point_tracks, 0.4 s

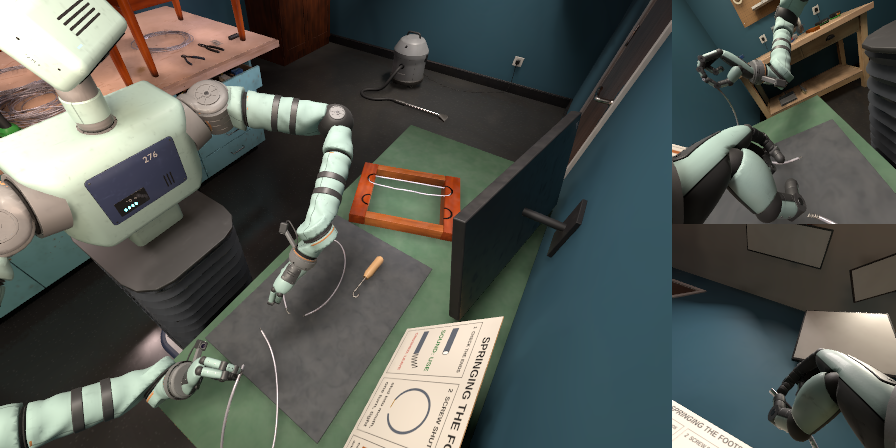R -164 261 555, 99 11 -2, 5 -60 -80, 0, tips 15 32 92, 16 42 92, 5 38 53. L -144 172 793, -31 53 79, 38 -69 61, 14, tips 14 -21 91, 14 -58 91, 5 -37 63. Base. Camera 834, 1 -65 -76
0: (173.6, 364.7, 0.557)
1: (242.4, 373.7, 0.563)
2: (240.2, 371.2, 0.547)
3: (0.015, 0.032, 0.092)
4: (0.016, 0.042, 0.092)
5: (0.005, 0.038, 0.053)
10: (286.1, 272.2, 0.698)
11: (280.5, 286.4, 0.803)
12: (273.8, 297.6, 0.782)
13: (0.014, -0.021, 0.091)
14: (0.014, -0.058, 0.091)
15: (0.005, -0.037, 0.063)
base: (0.000, 0.000, 0.000)

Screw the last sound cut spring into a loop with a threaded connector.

0: (168.2, 361.2, 0.608)
1: (225.5, 384.0, 0.596)
2: (223.1, 381.3, 0.581)
3: (0.017, 0.048, 0.081)
4: (0.020, 0.027, 0.080)
5: (0.005, 0.038, 0.052)
10: (280.6, 279.2, 0.700)
11: (276.2, 291.8, 0.806)
12: (268.9, 302.9, 0.785)
